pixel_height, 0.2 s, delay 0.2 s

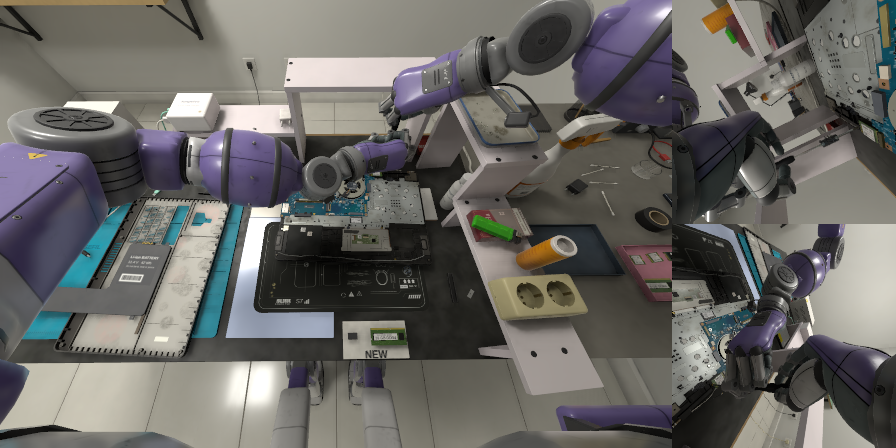R 127 298 392, -6 82 58, -99 2 -13, 5, tips 15 38 123, 24 57 124, 5 59 124, -10 43 56. L 125 355 401, 29 15 95, -96 5 29, 8, tips 17 -31 106, 18 -64 108, 7 -44 74, -10 -41 65. Base. Head 0 63. Camera 499, 0 89 46, 100 0 0

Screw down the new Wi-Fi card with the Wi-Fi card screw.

R398117198500516501495t505522490i498493497m500489494r500500500 L391135143t500500500i500500500m500500499r500500500 E500499
